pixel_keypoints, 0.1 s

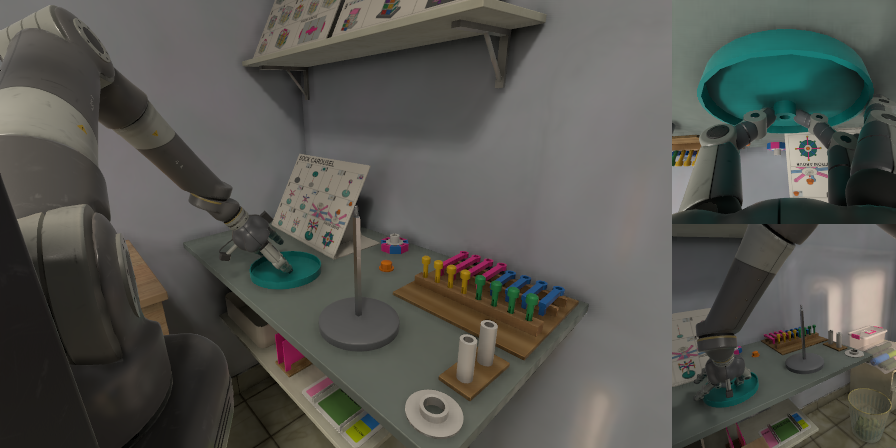R -146 110 969, 55 66 52, -42 -32 85, 23, tips 0 -23 175, 30 111 168, 0 23 178, -30 112 167. Base. Camera 444, -4 -94 -33

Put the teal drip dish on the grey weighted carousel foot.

R419507493448553499446546486t500518493i500495503m500471488r500495503 B500500500
